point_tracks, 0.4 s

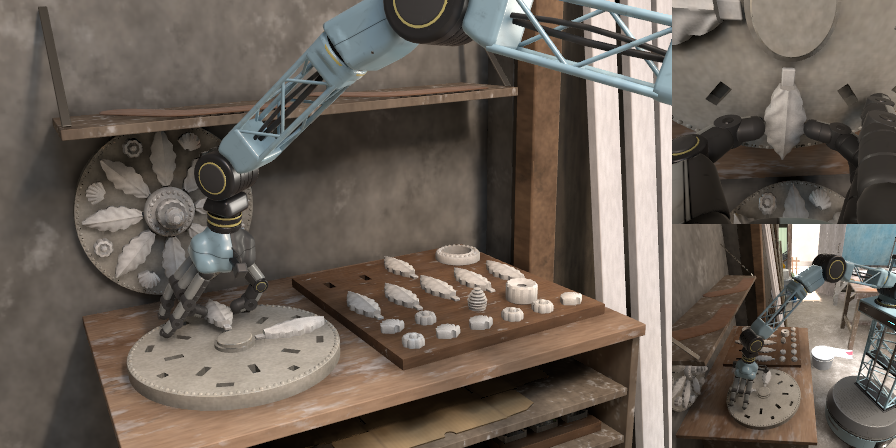R -214 162 1317, -11 90 42, -91 8 -41, 41, tips 0 -33 158, 30 102 174, 0 32 161, -30 95 176. Base. Camera 541, -5 -96 -27
0: (221.4, 253.6, 1.266)
1: (234.6, 309.2, 1.329)
2: (201.9, 313.4, 1.304)
3: (0.000, -0.033, 0.158)
4: (0.030, 0.102, 0.174)
5: (0.000, 0.032, 0.161)
6: (-0.030, 0.095, 0.176)
base: (0.000, 0.000, 0.000)

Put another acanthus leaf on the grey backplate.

0: (221.8, 258.8, 1.268)
1: (231.0, 314.5, 1.329)
2: (206.2, 317.8, 1.309)
3: (0.000, -0.028, 0.157)
4: (0.030, 0.112, 0.167)
5: (0.000, 0.027, 0.159)
6: (-0.030, 0.105, 0.172)
